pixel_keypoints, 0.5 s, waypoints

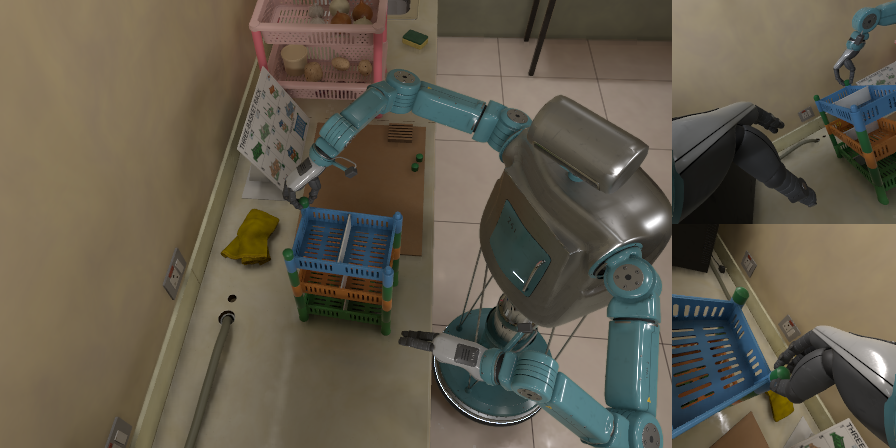R -80 -57 1349, 4 59 81, -95 28 -16, 14, tips 14 32 123, 22 61 125, 3 62 125. L 192 245 1067, -29 16 94, 92 33 23, 96, tips 16 13 123, 21 -104 125, 4 -107 125. Base. Camera 1418, -6 -58 -81

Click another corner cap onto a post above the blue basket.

R462419499472464499464467500t500499500i499501500m500499500 L623684500617690500567667501t500500500i501499499m500500500 B500500500
